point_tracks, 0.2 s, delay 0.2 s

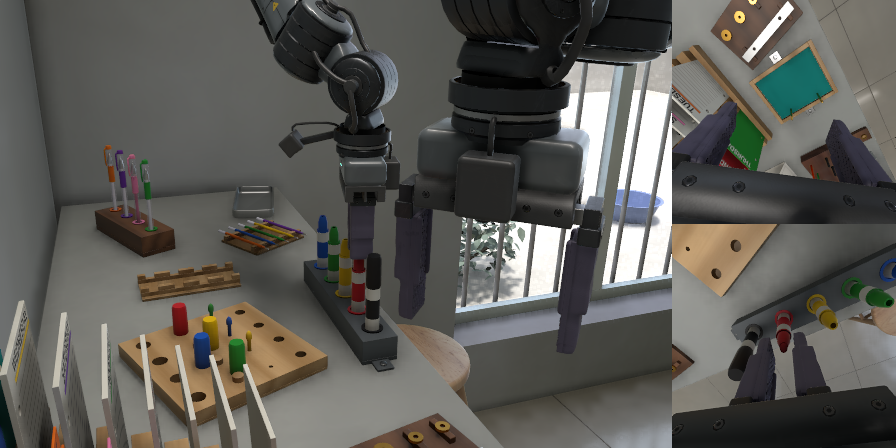R 31 27 844, -1 94 34, -7 -34 94, 22. L 101 58 436, -1 94 34, 90 15 -40, 94. Base. Camera 442, 1 -94 -34
0: (360.9, 153.4, 0.803)
1: (360.8, 250.1, 0.825)
2: (357.5, 238.1, 0.864)
10: (503.0, 132.4, 0.395)
11: (575.8, 328.0, 0.413)
12: (405.5, 292.9, 0.459)
base: (0.000, 0.000, 0.000)

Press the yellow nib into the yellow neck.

0: (348.7, 141.6, 0.791)
1: (348.8, 240.1, 0.812)
2: (346.1, 228.4, 0.852)
10: (502.9, 132.3, 0.395)
11: (575.6, 328.0, 0.413)
12: (405.4, 292.9, 0.459)
